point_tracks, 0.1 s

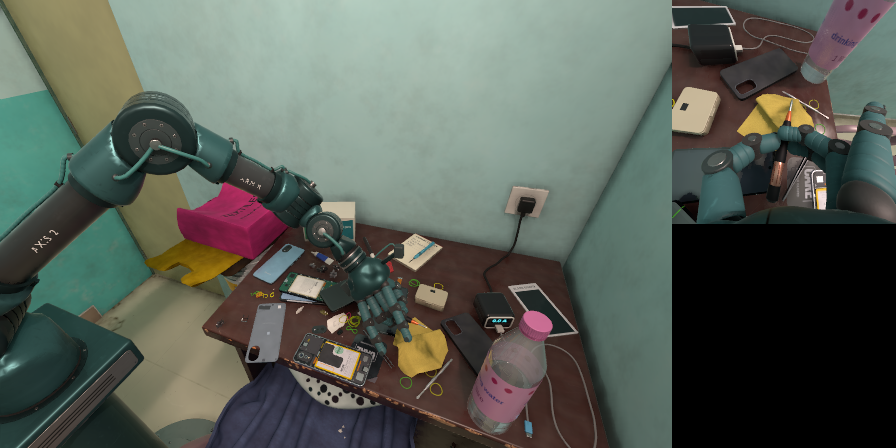R 142 195 645, 67 74 1, -37 34 -86, 2, tips 0 -14 129, 35 94 137, 12 1 129, -12 11 132, -35 87 140. Camera 621, -5 -81 -58
0: (364.1, 272.4, 0.644)
1: (402.6, 311.1, 0.654)
2: (400.8, 317.2, 0.636)
3: (0.000, -0.014, 0.129)
4: (0.035, 0.094, 0.137)
5: (0.012, 0.001, 0.129)
6: (-0.012, 0.011, 0.132)
7: (-0.035, 0.087, 0.140)

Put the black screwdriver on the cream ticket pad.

0: (364.4, 265.4, 0.661)
1: (403.3, 298.2, 0.682)
2: (403.2, 303.6, 0.664)
3: (0.000, -0.009, 0.126)
4: (0.035, 0.091, 0.139)
5: (0.012, 0.000, 0.128)
6: (-0.012, 0.005, 0.129)
7: (-0.035, 0.082, 0.143)
